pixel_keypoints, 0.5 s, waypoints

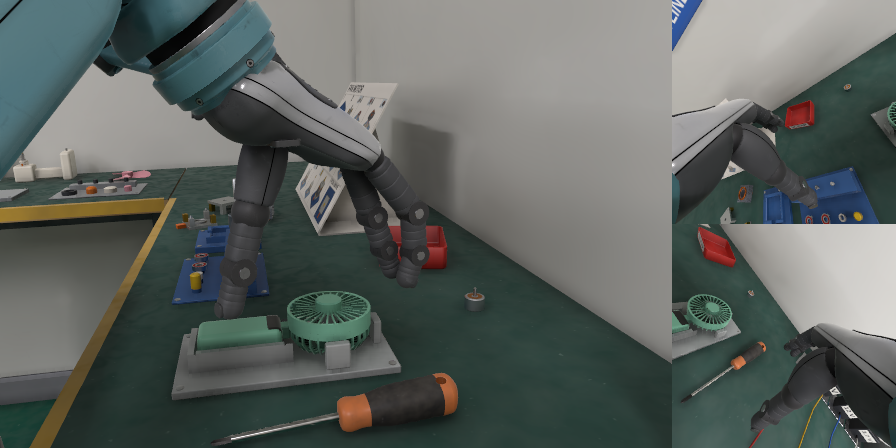R -10 36 346, 3 97 26, 89 -14 44, 96, tips 15 -12 123, 21 106 124, 4 106 125. L -116 -148 690, 3 96 26, -89 15 -44, 96, tips 15 12 123, 21 -106 124, 4 -106 125. Base. Camera 278, -3 -96 -26

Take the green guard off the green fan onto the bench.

B508508468
